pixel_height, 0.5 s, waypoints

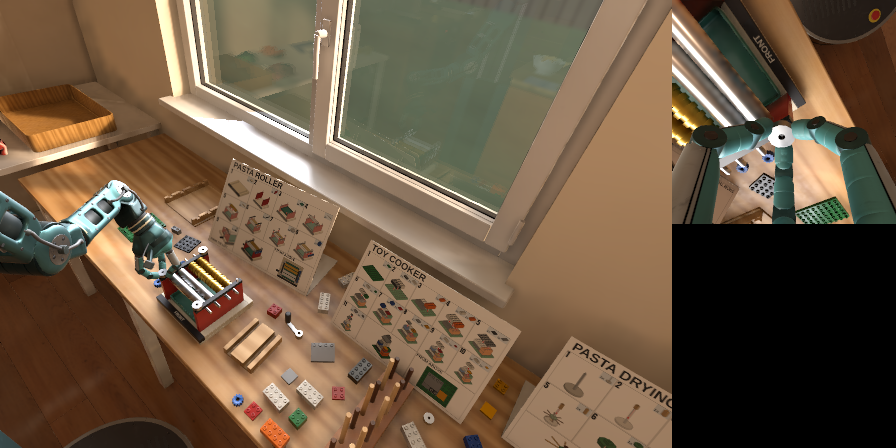R -399 789 679, 0 100 0, -97 0 23, 18, tips 0 -20 152, 14 8 151, -13 7 152. Base. Camera 918, 6 64 76, 99 -10 0

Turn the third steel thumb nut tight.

R161270131499619500485t500522488i480486486m522485484 B500500500
